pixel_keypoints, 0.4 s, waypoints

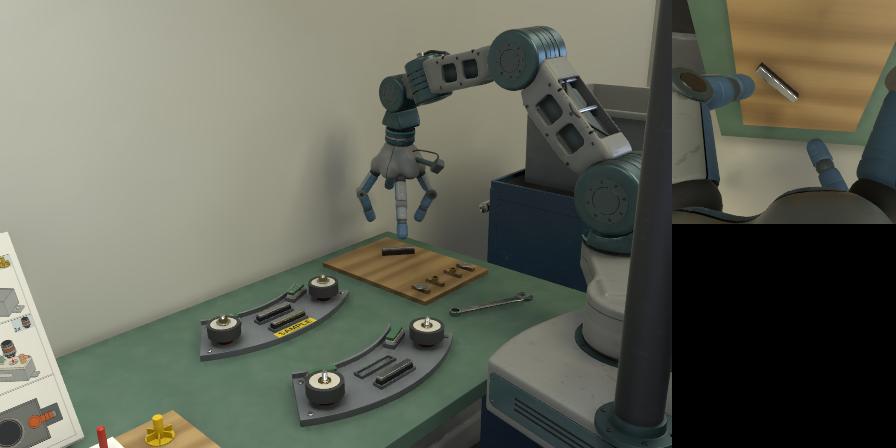R 124 -21 1467, -2 90 43, -100 -1 -4, 80, tips 0 -50 157, 124 0 138, 0 49 158, -124 0 138. Camera 582, -4 -94 -34

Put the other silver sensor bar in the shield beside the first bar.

R556419525581497517532501515t500500500i500500500m500500500r500500500
